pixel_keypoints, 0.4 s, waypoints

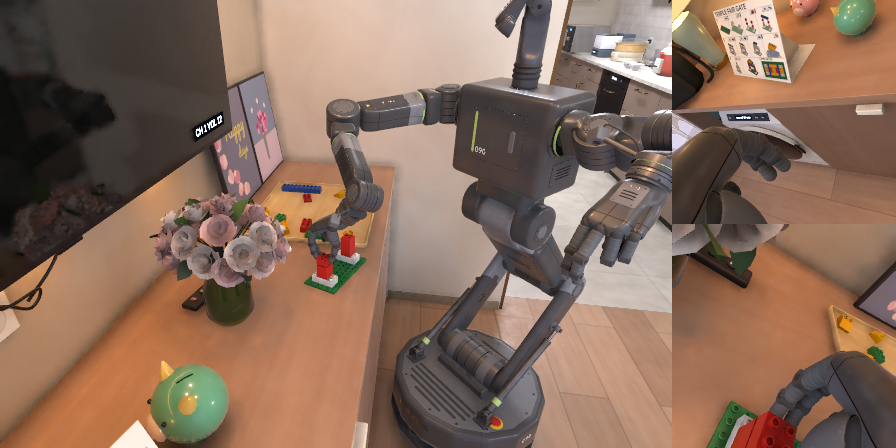R -31 84 1121, -1 88 47, -84 -26 48, 25, tips 15 26 124, 23 66 126, 6 67 125, -10 43 56, -22 42 51. L 394 63 652, 0 88 47, 84 -25 47, 77, tips 15 0 124, 24 -93 126, 6 -93 125, -10 -40 66, -21 -39 60. Base. Camera 692, 0 -88 -47

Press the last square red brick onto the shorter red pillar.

R487491506493553509484548502t504534486i498480493m499484494r500499500l500500500 L775453500768545499734573502t500500500i500499500m500500500r500500499l500500500 B500500500
